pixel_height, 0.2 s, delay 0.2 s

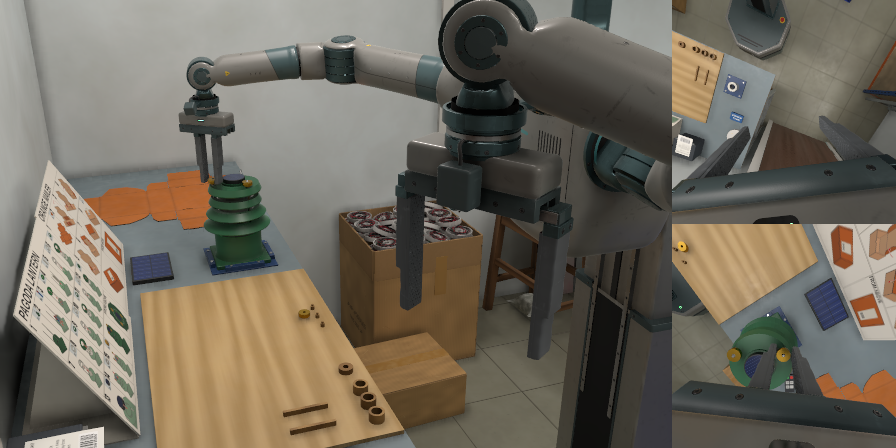R -321 540 1652, 0 100 0, -93 0 37, 28. L 121 331 577, 0 100 0, 75 0 -66, 128. Base. Camera 770, -1 38 93, 100 2 0

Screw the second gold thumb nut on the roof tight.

R210177229500568500472 L470316438500500500500 B500500500
